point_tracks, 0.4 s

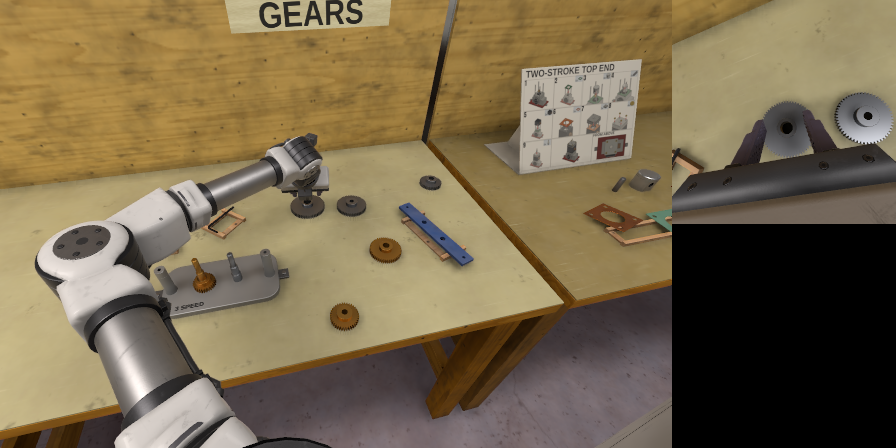R -77 -85 823, -4 18 98, 100 -5 5, 52. Base. Camera 555, 0 -73 -68
0: (303.1, 175.4, 0.705)
1: (291.9, 191.3, 0.821)
2: (319.5, 190.1, 0.824)
base: (0.000, 0.000, 0.000)

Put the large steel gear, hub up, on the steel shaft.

0: (304.0, 184.8, 0.724)
1: (300.4, 198.7, 0.841)
2: (312.4, 198.1, 0.842)
